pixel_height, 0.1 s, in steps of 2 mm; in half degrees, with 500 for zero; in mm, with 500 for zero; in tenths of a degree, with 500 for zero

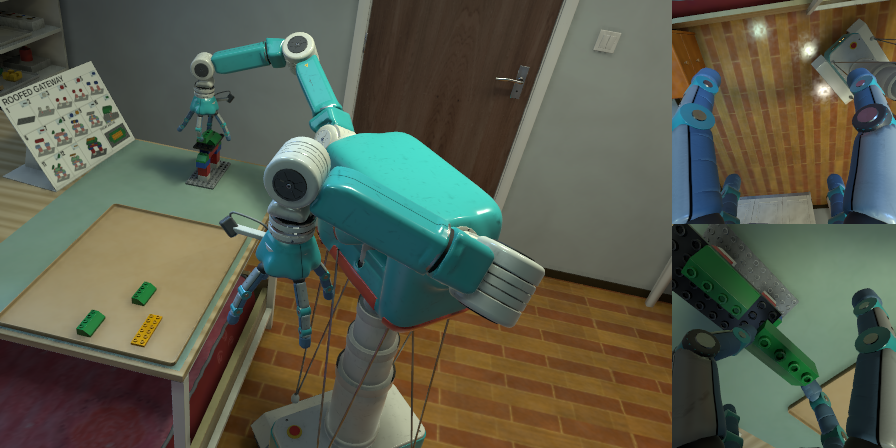R -312 751 1551, 1 100 -1, -15 0 -99, 57, tips 0 -39 123, 76 0 122, 0 31 122, -81 0 120. L -3 522 565, 0 100 -1, -47 0 88, 126, tips 0 73 123, 73 0 123, 0 -73 123, -73 0 123. Base. Camera 1702, 8 55 83, 99 -14 0

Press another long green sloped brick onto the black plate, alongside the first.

R202127473501500500485t500531488i500500500m500459476r496500497 L282303590 B500500500
